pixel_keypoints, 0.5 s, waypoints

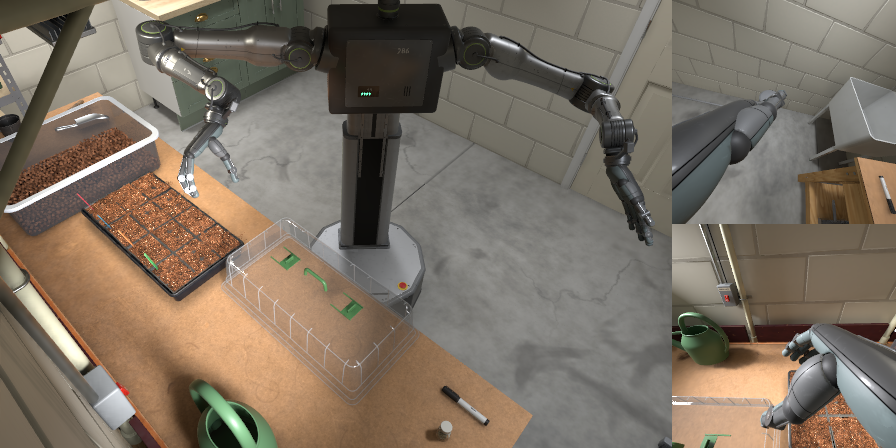R -326 -106 1284, 30 92 24, -84 38 -39, 98, tips 18 -2 148, 25 113 149, 5 114 149, -15 115 145, -33 115 127. L 733 2 1295, -54 84 12, -84 -54 3, 33, tips 67 -123 88, 31 -166 121, 5 -182 121, -21 -172 116, -48 -146 101. Camera 2075, 1 -69 -73

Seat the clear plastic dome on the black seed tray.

R376397496404454494379470500t500519500i500480500m500478500r500478500l500484503 L795444500758490500777508500t498500500i501497496m500500499r500500500l500500501
